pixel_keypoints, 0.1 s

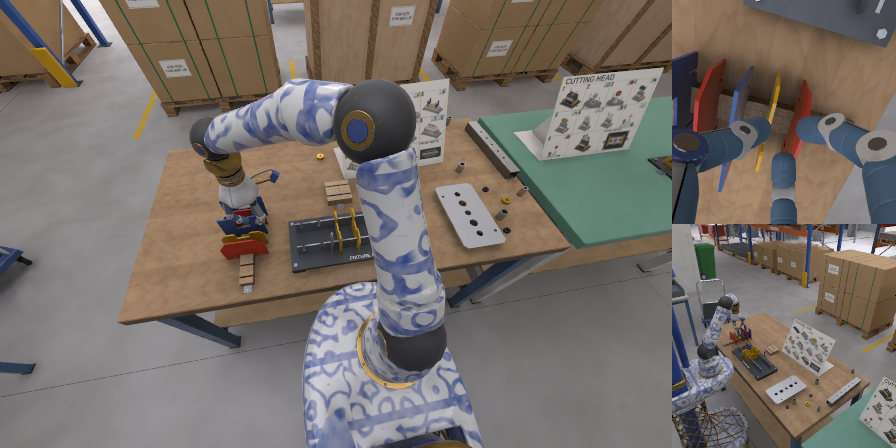R -227 -20 669, 2 55 83, -9 83 -55, 22, tips 0 -19 147, 17 9 147, -16 9 147. Base. Camera 713, 0 -55 -83

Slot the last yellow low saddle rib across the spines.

R385450513403485511401503512i500500500m500500500 B500500500
